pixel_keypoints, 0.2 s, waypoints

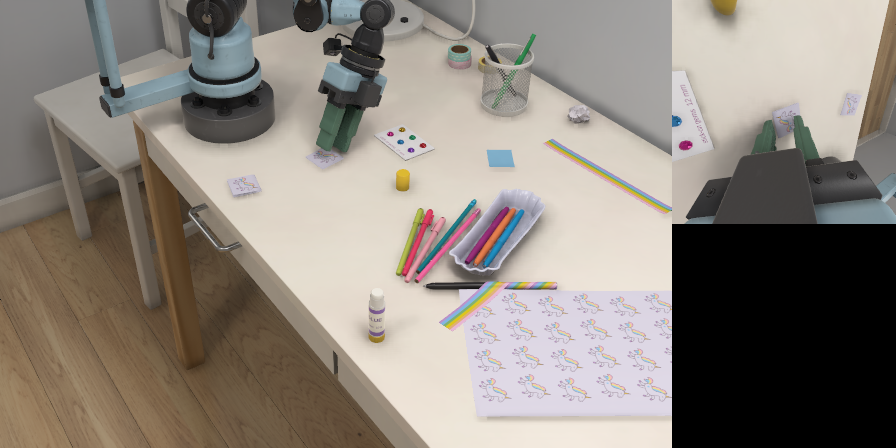R -4 -132 1413, -32 88 34, -70 3 -72, 28. Camera 802, -2 -78 -62

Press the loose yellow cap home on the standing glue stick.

R532259504523365509493363500
